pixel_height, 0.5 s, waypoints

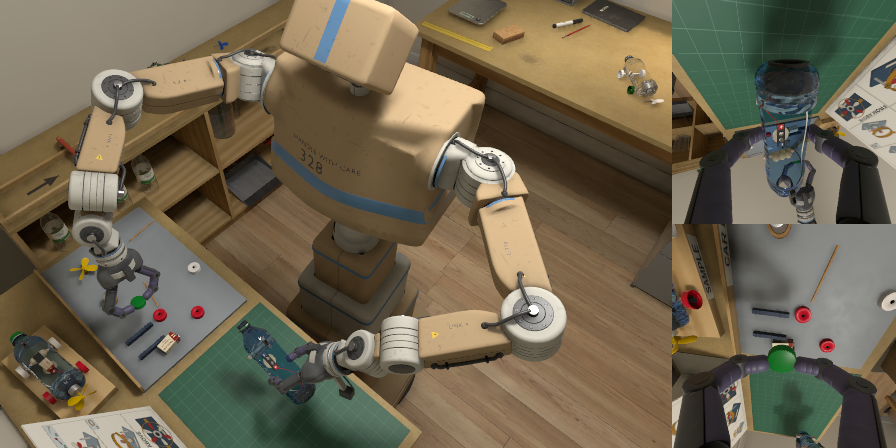R -420 968 524, 12 98 -18, 61 7 79, 24, tips 0 -23 130, 0 18 130. L -106 977 386, -68 71 17, -47 -25 -85, 45, tips 0 33 146, 0 -28 146. Base. Camera 1087, 0 79 61, 100 0 0

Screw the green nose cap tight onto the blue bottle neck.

R175291196473391508485t500508497i500487494 L286350139525501537485t500484496i500524493 B500500500
